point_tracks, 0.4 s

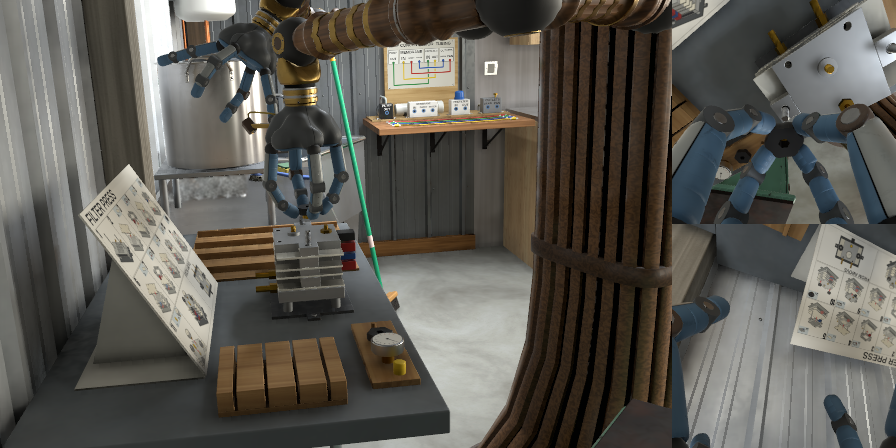R -251 -247 1439, -56 83 -3, -15 -14 -98, 150, tips 0 -85 179, 146 0 157, 0 85 179, -146 0 157. L -49 -30 1246, 6 97 25, -33 -22 92, 32, tips 0 26 178, 26 0 178, 0 -26 178, -26 0 178. Base. Camera 484, -4 -97 -25
0: (245.2, 53.7, 1.443)
1: (224.9, 114.0, 1.522)
2: (197.8, 88.7, 1.356)
3: (0.000, -0.085, 0.179)
4: (0.146, 0.000, 0.157)
5: (0.000, 0.085, 0.179)
6: (-0.146, 0.000, 0.157)
10: (302.4, 138.3, 1.215)
11: (302.9, 203.1, 1.270)
12: (311.5, 209.1, 1.222)
13: (0.000, 0.026, 0.178)
14: (0.026, 0.000, 0.178)
15: (0.000, -0.026, 0.178)
16: (-0.026, 0.000, 0.178)
base: (0.000, 0.000, 0.000)

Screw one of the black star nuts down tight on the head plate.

0: (245.6, 53.5, 1.441)
1: (225.3, 114.0, 1.521)
2: (198.3, 88.6, 1.355)
4: (0.145, 0.000, 0.158)
5: (0.000, 0.084, 0.179)
6: (-0.147, 0.000, 0.157)
10: (301.1, 149.7, 1.225)
11: (301.9, 214.5, 1.272)
12: (308.6, 218.9, 1.238)
13: (0.000, 0.013, 0.170)
14: (0.007, -0.001, 0.168)
15: (0.000, -0.006, 0.167)
16: (-0.007, 0.002, 0.168)
